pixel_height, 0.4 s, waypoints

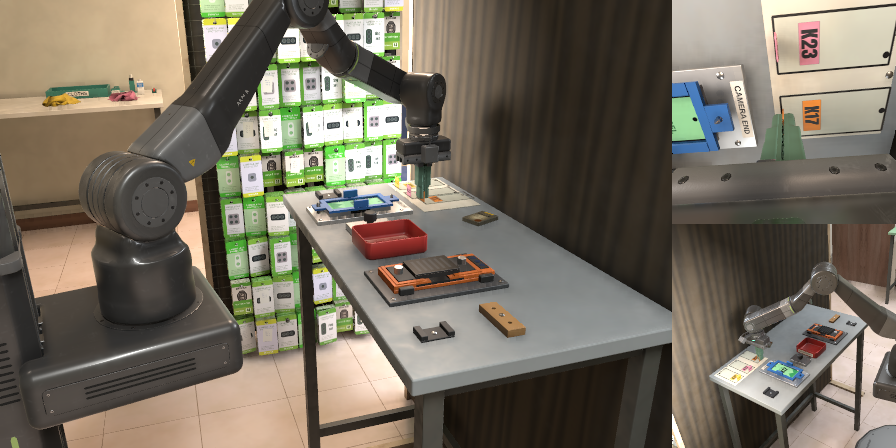R 181 405 1281, 0 100 0, 96 0 28, 0. Base. Camera 439, -1 35 94, 100 3 0

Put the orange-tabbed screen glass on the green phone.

R397174080500500500499 B500500500
